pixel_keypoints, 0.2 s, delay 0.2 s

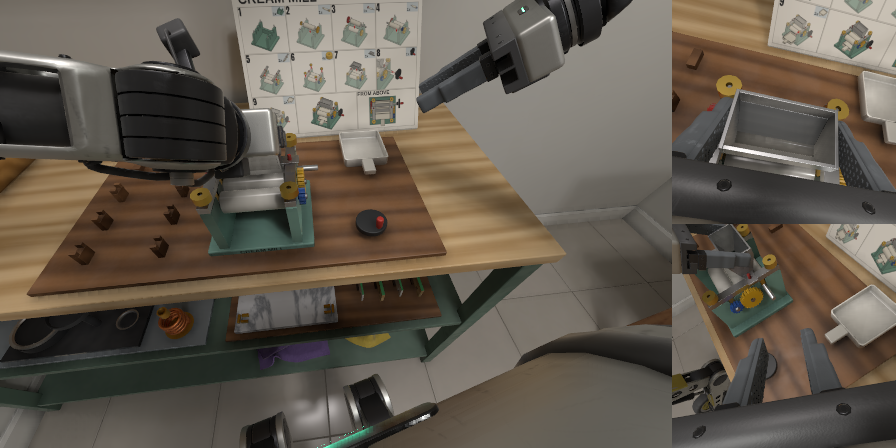R 120 -167 333, -73 25 63, 28 -73 62, 31. L -131 -120 384, -9 -24 97, 99 -9 7, 87. Base. Head -19 50. Camera 1166, 0 -64 -77

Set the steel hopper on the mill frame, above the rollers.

R697228537586350482588301555 L385365498453374502368382495 B500500500 E501500
